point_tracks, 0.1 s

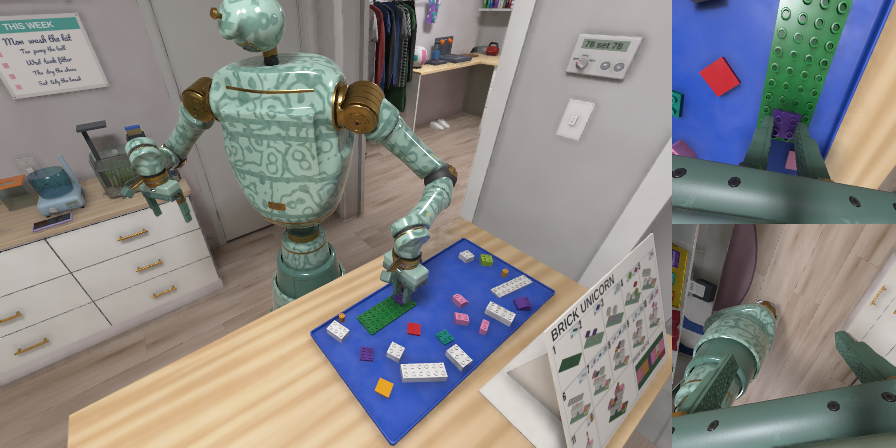R -520 -29 970, 4 79 62, -95 -17 27, 110. L 176 189 818, 4 81 58, -57 -46 68, 24. Base. Camera 686, -3 -80 -60
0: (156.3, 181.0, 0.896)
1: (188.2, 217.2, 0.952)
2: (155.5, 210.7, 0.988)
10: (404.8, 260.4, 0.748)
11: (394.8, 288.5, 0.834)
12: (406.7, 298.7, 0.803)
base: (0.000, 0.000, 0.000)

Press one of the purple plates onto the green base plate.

0: (156.3, 181.0, 0.896)
1: (188.1, 217.2, 0.952)
2: (155.4, 210.7, 0.988)
10: (404.5, 261.5, 0.751)
11: (397.7, 292.1, 0.828)
12: (403.1, 296.7, 0.814)
